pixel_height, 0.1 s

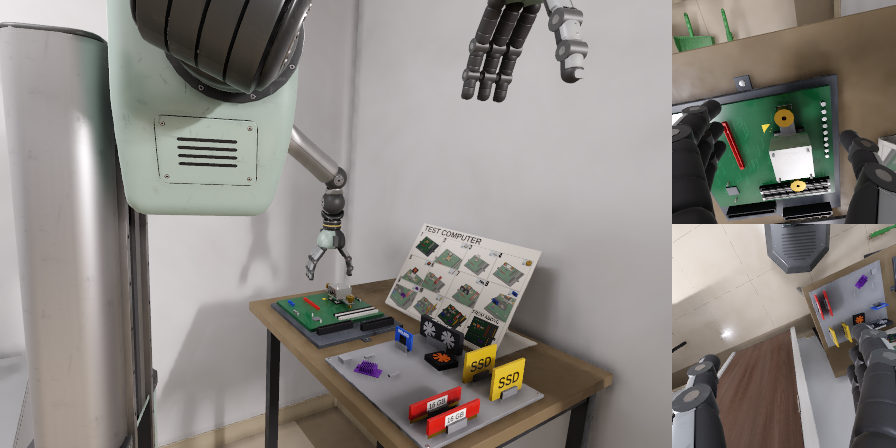R 203 -91 470, 0 100 0, -20 0 98, 126, tips 0 -75 145, 23 74 147, 0 74 147, -23 74 147. L -1 390 1270, 1 100 1, 96 -1 29, 117, tips 0 67 145, 23 -68 147, 0 -68 147, -23 -69 147. Base. Camera 482, 1 18 98, 100 -5 0

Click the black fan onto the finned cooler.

R520077574 L334270105500489500484t500492500i500510500m500510500r500510500 B500500500
